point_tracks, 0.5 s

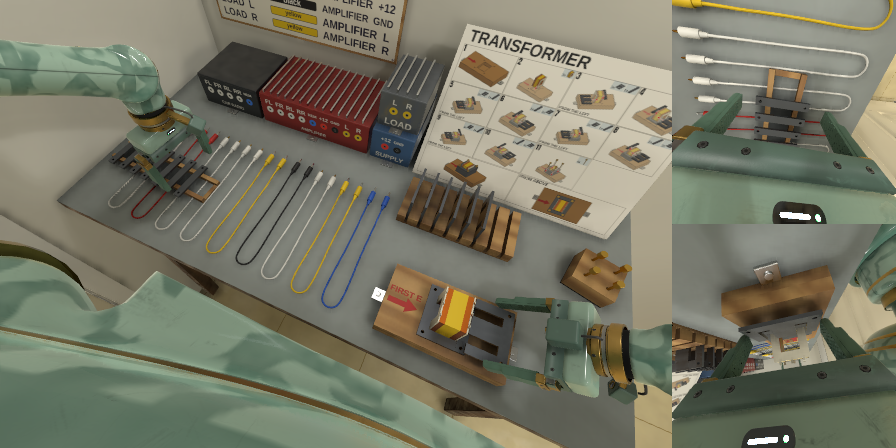R 260 175 496, -64 11 76, -42 78 -46, 95. L -316 -122 656, 0 51 86, -53 73 -43, 110. Base. Head 25 60. Camera 576, 0 -51 -86
0: (594.5, 347.7, 0.405)
1: (504.7, 300.3, 0.523)
2: (491.6, 368.9, 0.469)
10: (157.1, 119.4, 0.553)
11: (161.3, 185.8, 0.628)
12: (206.8, 145.6, 0.685)
base: (0.000, 0.000, 0.000)
head: (0.442, 1.039)

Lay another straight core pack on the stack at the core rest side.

0: (594.8, 347.5, 0.404)
1: (504.3, 303.0, 0.520)
2: (492.5, 365.4, 0.471)
10: (159.6, 128.1, 0.579)
11: (164.7, 191.6, 0.653)
12: (205.7, 151.0, 0.711)
head: (0.444, 1.037)
